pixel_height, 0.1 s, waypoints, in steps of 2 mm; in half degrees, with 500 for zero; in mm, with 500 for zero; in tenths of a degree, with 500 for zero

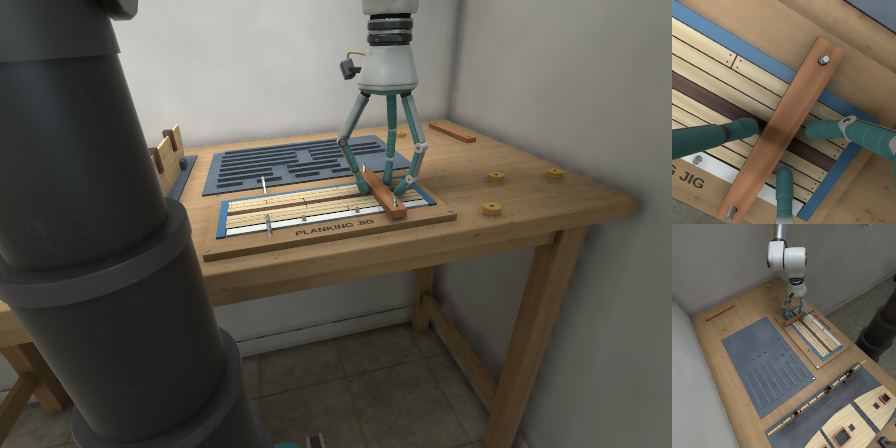R 66 221 518, -2 100 -1, 98 3 22, 45, tips 0 -32 199, 24 14 199, -24 14 199. Base. Camera 1070, -3 49 87, 100 6 0

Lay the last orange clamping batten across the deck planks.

R383183425500500500501t500502500i502501501m498501500 B500500500
